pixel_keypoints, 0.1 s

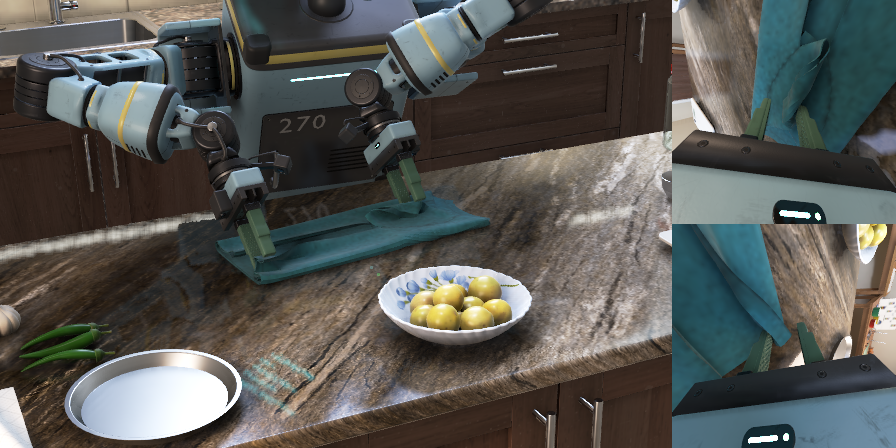R -111 46 1612, 37 87 -32, 33 -44 -83, 36. L 129 -42 1809, 35 91 -23, -37 36 86, 36. Base. Camera 1536, -3 -93 -37

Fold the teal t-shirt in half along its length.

R399443499421556499432531499 L549368499568470499582452499 B500500500
